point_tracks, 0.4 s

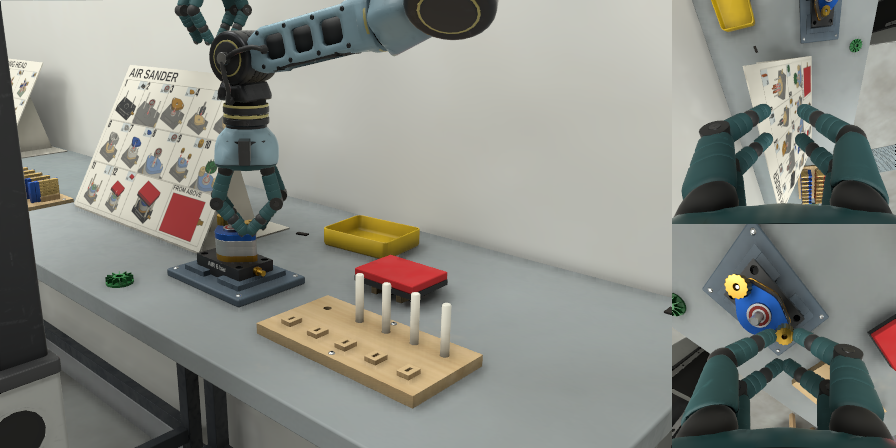R -118 0 968, -1 96 29, 100 0 5, 14, tips 18 -14 130, 19 16 130, -19 5 127, -19 -7 127. L -194 -303 1145, 1 96 29, -78 19 -60, 26, tips 19 21 131, 19 -21 131, -19 -21 131, -19 21 131. Base. Camera 1258, -1 -96 -29
0: (245.8, 135.0, 0.934)
1: (235.3, 223.1, 0.968)
2: (260.6, 223.0, 0.969)
3: (0.018, -0.014, 0.130)
4: (0.019, 0.016, 0.130)
5: (-0.019, 0.005, 0.127)
6: (-0.019, -0.007, 0.127)
10: (209.6, -46.0, 1.110)
11: (201.1, 34.4, 1.131)
12: (226.6, 33.5, 1.159)
13: (0.019, 0.021, 0.131)
14: (0.019, -0.021, 0.131)
15: (-0.019, -0.021, 0.131)
16: (-0.019, 0.021, 0.131)
base: (0.000, 0.000, 0.000)

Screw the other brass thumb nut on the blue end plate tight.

0: (243.6, 135.1, 0.933)
1: (238.5, 223.0, 0.968)
2: (253.2, 223.3, 0.967)
3: (0.018, -0.010, 0.129)
4: (0.019, 0.007, 0.128)
5: (-0.019, 0.004, 0.126)
6: (-0.019, -0.006, 0.127)
10: (209.8, -46.0, 1.110)
11: (201.2, 34.4, 1.131)
12: (226.5, 33.5, 1.159)
14: (0.019, -0.022, 0.131)
15: (-0.019, -0.020, 0.131)
16: (-0.019, 0.020, 0.131)
